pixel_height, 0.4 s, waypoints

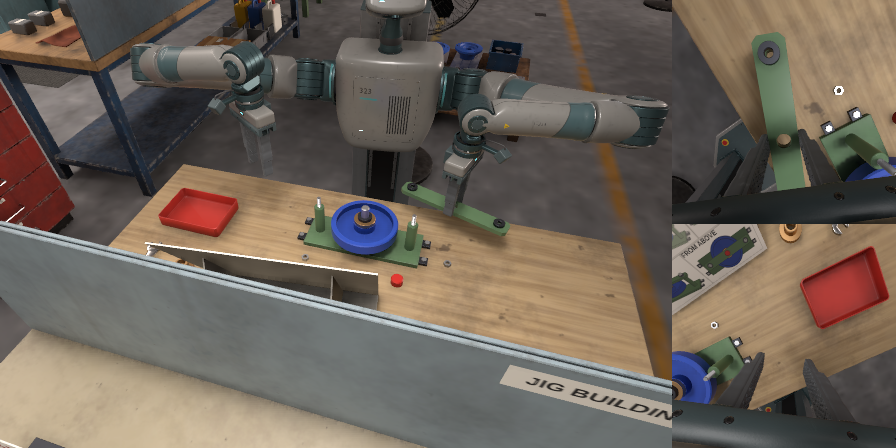R -197 630 859, 0 100 0, -63 0 78, 60. L 294 725 805, 0 100 0, -59 0 -81, 44. Base. Camera 813, -1 70 71, 100 1 0

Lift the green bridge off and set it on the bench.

R259163183500500500500 L448221024500506500490 B500500500
